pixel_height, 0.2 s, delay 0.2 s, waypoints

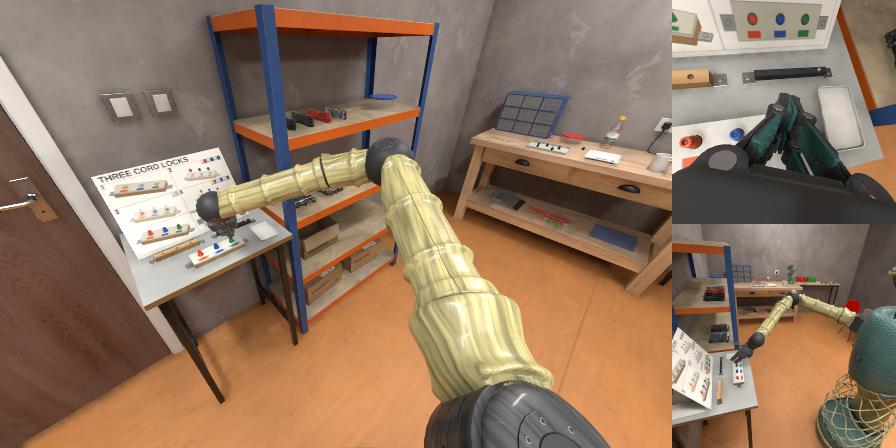R -385 536 740, -21 76 61, 95 0 32, 0. Camera 605, 0 57 82, 100 0 0

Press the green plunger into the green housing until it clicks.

R228227074501500498501
